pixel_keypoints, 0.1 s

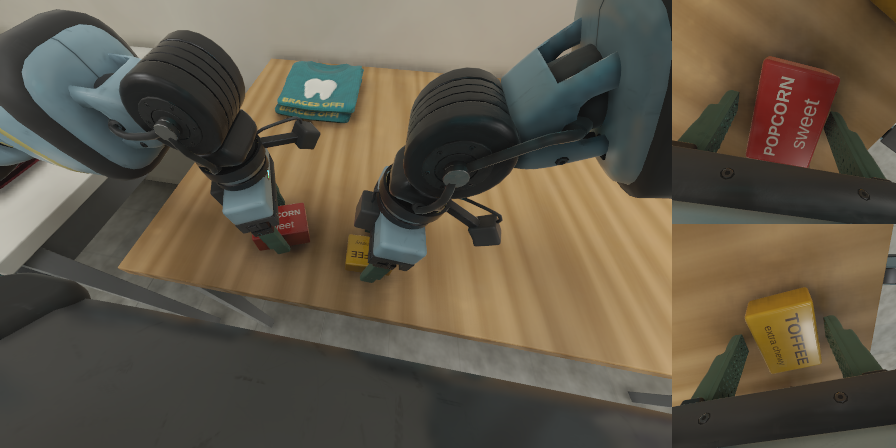R 53 40 344, -17 51 84, -15 83 -53, 73. L -93 -3 366, 13 50 86, 20 83 -51, 82. Base. Head 10 58. Camera 337, 0 -53 -85

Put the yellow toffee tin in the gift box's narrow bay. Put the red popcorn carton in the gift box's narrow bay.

R566475520535503514530583516 L409426525 B500500500 E500500
